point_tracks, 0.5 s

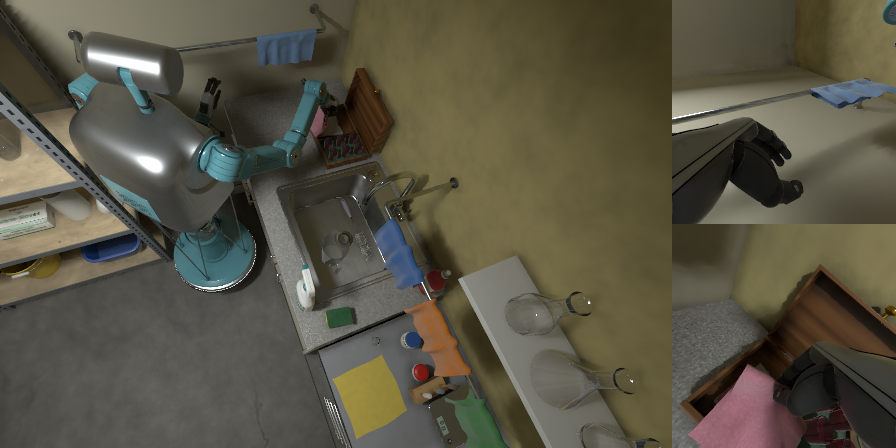R -44 -504 1497, -25 34 91, 87 -33 36, 0, tips 15 46 122, 20 58 126, 3 54 124. L -488 -565 1366, 24 -82 52, -18 49 86, 33, tips 15 -23 124, 21 -71 125, 4 -71 125. Base. Camera 1278, 15 -39 -91
0: (331.6, 93.6, 1.388)
1: (323.3, 112.4, 1.493)
2: (327.2, 111.5, 1.501)
3: (0.015, 0.046, 0.122)
4: (0.020, 0.058, 0.126)
5: (0.003, 0.054, 0.124)
10: (204.4, 105.0, 1.304)
11: (218.0, 91.8, 1.388)
12: (216.4, 81.1, 1.343)
13: (0.015, -0.023, 0.124)
14: (0.021, -0.071, 0.125)
15: (0.004, -0.071, 0.125)
base: (0.000, 0.000, 0.000)

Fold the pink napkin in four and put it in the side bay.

0: (336.6, 95.9, 1.407)
1: (328.3, 113.7, 1.514)
2: (332.1, 112.7, 1.521)
3: (0.018, 0.065, 0.112)
4: (0.020, 0.038, 0.117)
5: (0.005, 0.047, 0.121)
13: (0.015, -0.024, 0.124)
